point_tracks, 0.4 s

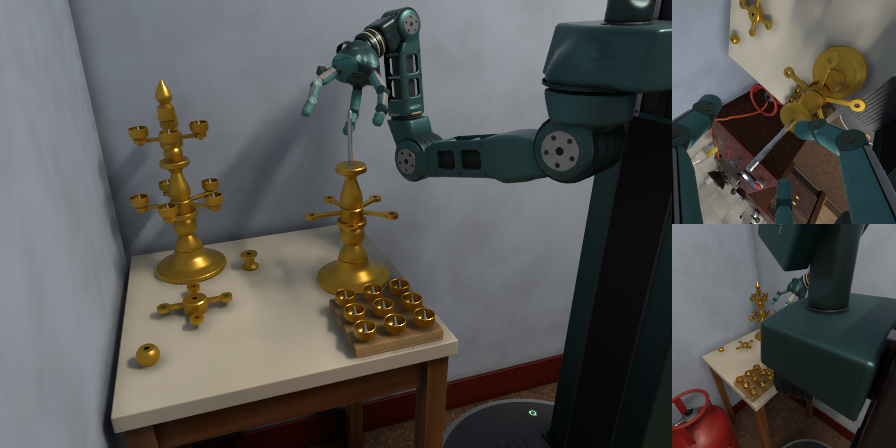R 20 -188 973, -18 96 -20, 92 24 32, 96, tips 0 -78 152, 18 11 153, -60 35 152. Base. Camera 1252, -3 -91 -41
0: (356.9, 63.7, 0.997)
1: (316.8, 112.3, 0.954)
2: (373.5, 131.1, 0.992)
3: (0.000, -0.078, 0.152)
4: (0.018, 0.011, 0.153)
5: (-0.060, 0.035, 0.152)
base: (0.000, 0.000, 0.000)

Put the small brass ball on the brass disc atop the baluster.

0: (302.5, 41.6, 0.987)
1: (270.7, 90.9, 0.929)
2: (336.0, 91.5, 0.938)
